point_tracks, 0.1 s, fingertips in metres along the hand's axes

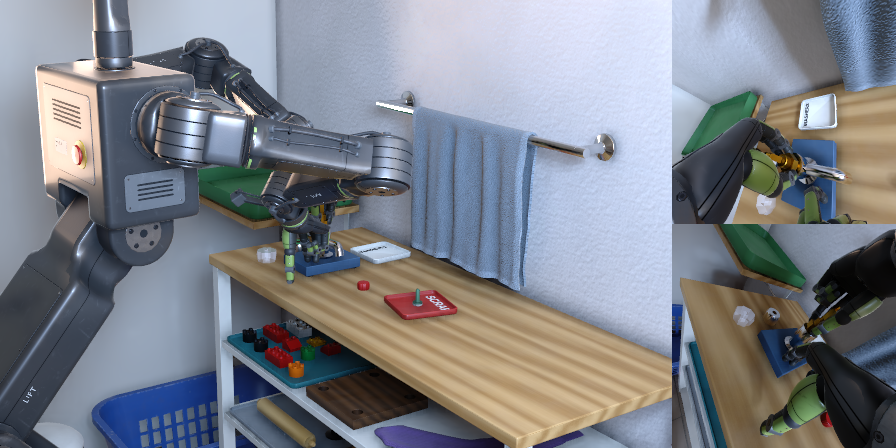R -70 86 2050, 3 93 36, 37 -35 86, 93, tips 15 -7 124, 24 101 125, 6 101 125, -10 40 66, -22 39 60. L -30 -10 2125, 0 96 29, -38 26 -89, 20, tips 15 -28 124, 24 -62 125, 6 -63 125, -10 -40 60, -21 -40 54. Base. Camera 681, 0 -96 -28
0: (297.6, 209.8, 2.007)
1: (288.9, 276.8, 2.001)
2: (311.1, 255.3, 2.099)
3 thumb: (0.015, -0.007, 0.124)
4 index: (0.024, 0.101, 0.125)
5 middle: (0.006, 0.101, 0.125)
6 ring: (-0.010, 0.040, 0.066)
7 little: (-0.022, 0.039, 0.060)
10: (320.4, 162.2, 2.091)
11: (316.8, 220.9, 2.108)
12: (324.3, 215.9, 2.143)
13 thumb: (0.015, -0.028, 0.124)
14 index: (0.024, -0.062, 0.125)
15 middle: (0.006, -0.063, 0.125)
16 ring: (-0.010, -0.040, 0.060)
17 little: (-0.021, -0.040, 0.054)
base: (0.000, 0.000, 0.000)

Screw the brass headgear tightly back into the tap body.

0: (298.3, 215.1, 2.010)
1: (289.5, 280.4, 2.005)
2: (309.1, 263.8, 2.091)
5 middle: (0.006, 0.090, 0.126)
6 ring: (-0.010, 0.040, 0.065)
7 little: (-0.021, 0.039, 0.060)
10: (320.5, 162.7, 2.092)
11: (315.8, 219.9, 2.118)
12: (325.1, 217.7, 2.134)
13 thumb: (0.017, -0.048, 0.118)
14 index: (0.022, -0.050, 0.121)
15 middle: (0.006, -0.053, 0.120)
16 ring: (-0.010, -0.041, 0.057)
17 little: (-0.021, -0.041, 0.052)
